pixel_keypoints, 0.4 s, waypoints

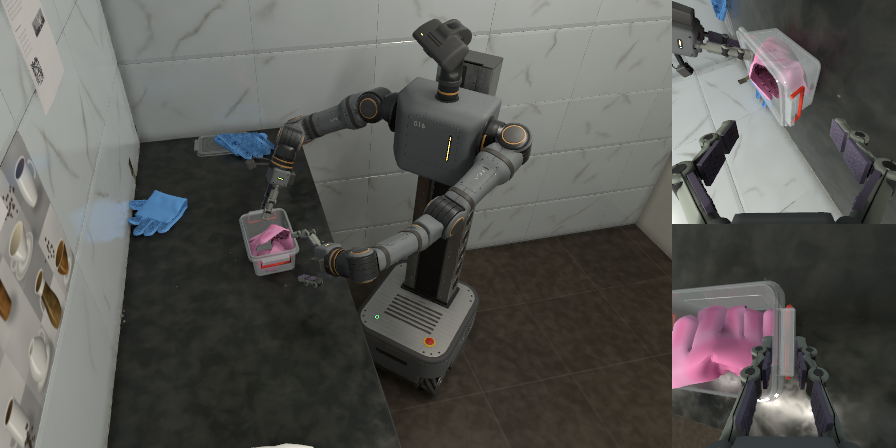R -208 -35 1533, -34 89 29, -28 -39 88, 23. L -97 83 1335, -69 -4 72, 14 97 19, 103. Camera 1050, 1 -76 -65

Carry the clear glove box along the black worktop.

R442426500429483507429480494 L485554522456567517452529525
